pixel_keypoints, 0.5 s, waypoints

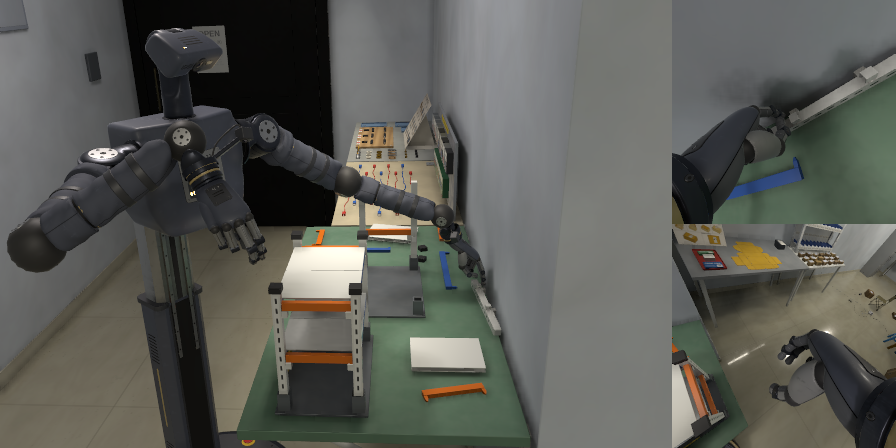R -155 45 1093, 23 81 53, 50 37 -78, 40, tips 15 20 125, 24 74 125, 6 75 125, -10 40 67, -22 39 59. L 400 174 1915, -14 93 34, -99 -11 -12, 0, tips 33 -78 94, 28 -110 122, 6 -40 64, -10 -38 59, -22 -38 55. Base. Camera 903, -4 -93 -36

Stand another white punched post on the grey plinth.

R392452500409527498419545502t499500499i500500500m500500500r500500500l500500501 L633536503622587503628588503t500500500i500500500m500500500r500500500l501500500 B500500500
